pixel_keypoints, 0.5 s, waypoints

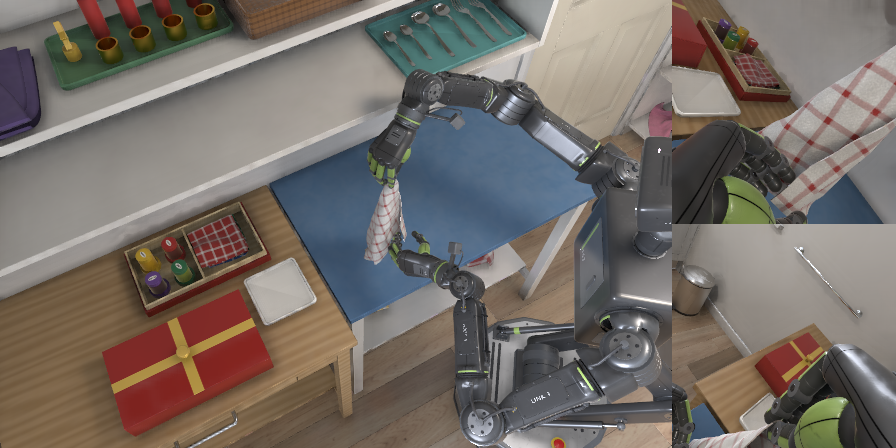R 123 -98 1269, -7 65 76, -61 58 -55, 0, tips 14 40 125, 22 49 125, 4 49 126, -13 47 122, -27 49 109. L 183 32 1419, -6 -61 79, 99 -16 -5, 25, tips 15 -28 124, 21 -68 125, 4 -68 125, -12 -69 122, -28 -71 109. Base. Camera 2206, -4 -54 -84

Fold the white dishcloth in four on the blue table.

R560375500556430501549440498t502515495i499492497m500496498r500500500l499501500 L577553514578506513559511513t500503500i500499500m500501500r500500500l500500500 B500500500
